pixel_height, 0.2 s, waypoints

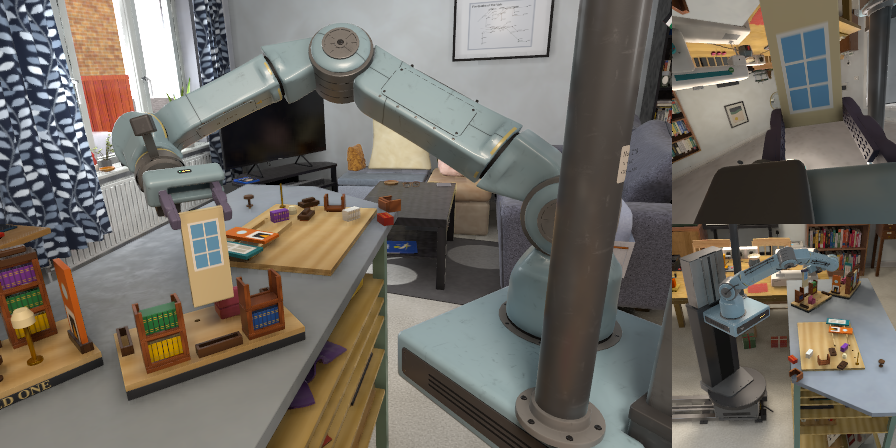R -208 171 558, 45 42 -79, 87 1 50, 54. Camera 393, -1 32 95, 100 4 0

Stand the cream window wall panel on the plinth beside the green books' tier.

R182246185502502503494
